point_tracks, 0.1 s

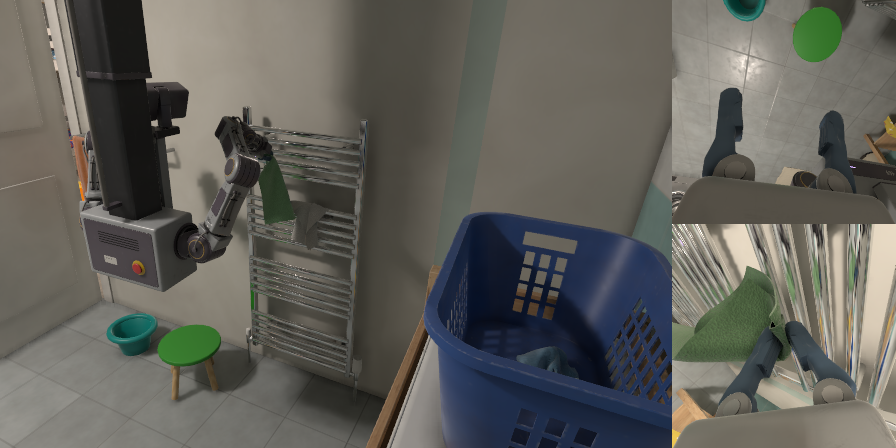R -250 -254 1539, 31 26 91, 27 -95 17, 3. L -825 -214 1700, -4 92 39, 93 18 -33, 72. Base. Camera 1517, 4 -92 -39
0: (251.6, 140.5, 1.429)
1: (266.8, 157.5, 1.537)
2: (268.6, 151.7, 1.541)
10: (129.6, 141.7, 1.654)
11: (142.6, 172.4, 1.685)
12: (125.4, 169.3, 1.715)
base: (0.000, 0.000, 0.000)

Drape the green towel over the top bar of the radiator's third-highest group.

0: (251.6, 140.6, 1.429)
1: (266.7, 157.9, 1.537)
2: (268.8, 151.5, 1.541)
10: (129.6, 141.8, 1.654)
11: (142.7, 172.5, 1.685)
12: (125.4, 169.4, 1.715)
